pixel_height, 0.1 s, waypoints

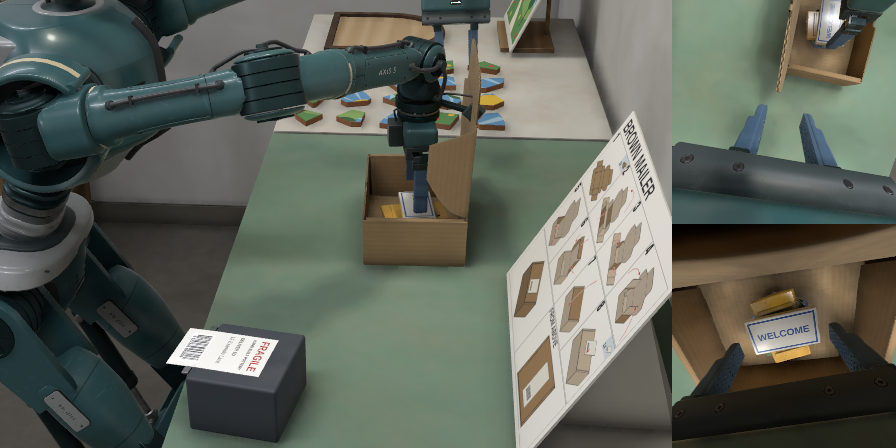R 117 742 1505, 0 100 0, 4 0 -100, 102. L 193 620 1700, 2 94 -35, -100 5 7, 40. Base. Camera 814, 0 47 88, 100 1 0

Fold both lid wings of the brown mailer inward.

R409141155500500499462 L455068194 B500500500
